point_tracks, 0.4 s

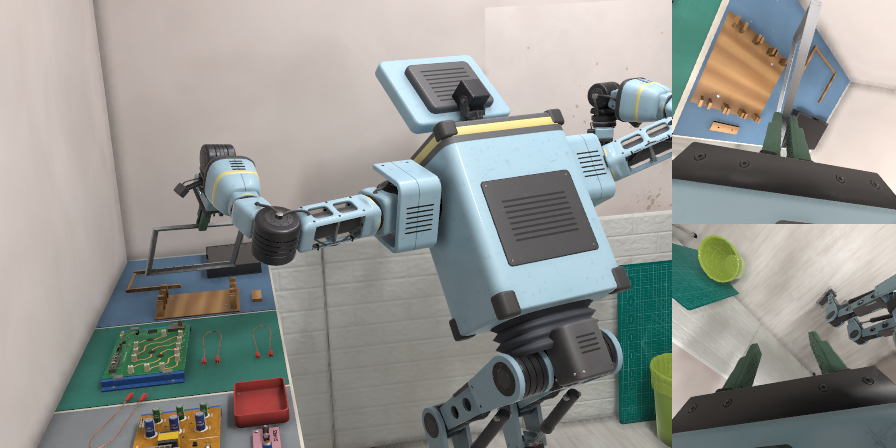R 761 -157 2052, 6 97 24, -33 24 -91, 67. L -338 -1 1816, -29 73 62, -41 -68 61, 9. Base. Camera 1411, -6 -97 -24
0: (603.2, 125.5, 2.023)
1: (602.0, 165.1, 2.091)
2: (602.2, 170.4, 2.012)
10: (209.8, 186.5, 1.742)
11: (199.3, 218.9, 1.825)
12: (202.7, 226.6, 1.807)
base: (0.000, 0.000, 0.000)

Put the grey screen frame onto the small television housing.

0: (603.3, 125.4, 2.023)
1: (602.1, 165.0, 2.091)
2: (602.2, 170.3, 2.012)
10: (233.1, 185.3, 1.843)
11: (210.6, 213.4, 1.912)
12: (214.1, 219.1, 1.904)
